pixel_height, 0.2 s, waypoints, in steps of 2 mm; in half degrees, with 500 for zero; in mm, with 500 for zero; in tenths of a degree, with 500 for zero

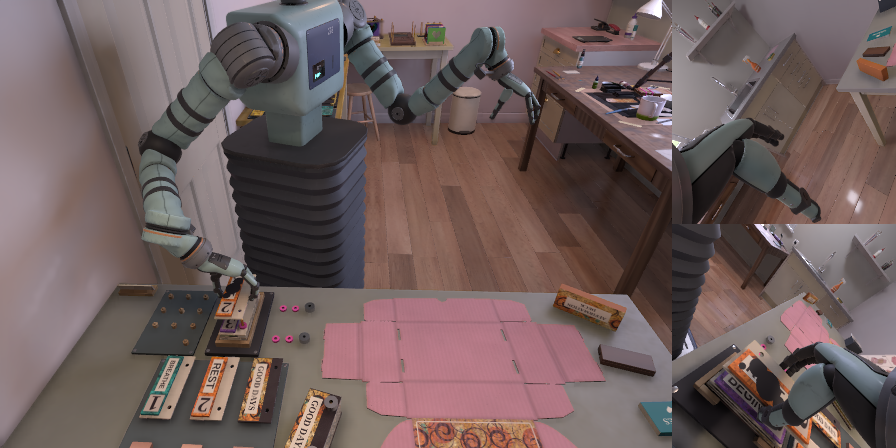R -226 609 639, 0 100 1, 100 0 -5, 54, tips 13 7 104, 20 73 106, 5 73 105. L 457 403 1066, 0 100 0, -92 0 40, 81, tips 13 10 103, 18 -89 104, 3 -90 105. Base. Camera 1519, -1 57 82, 100 3 0

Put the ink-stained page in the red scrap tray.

R234288461500500500485t500504500i500499500m500498500 L512117558
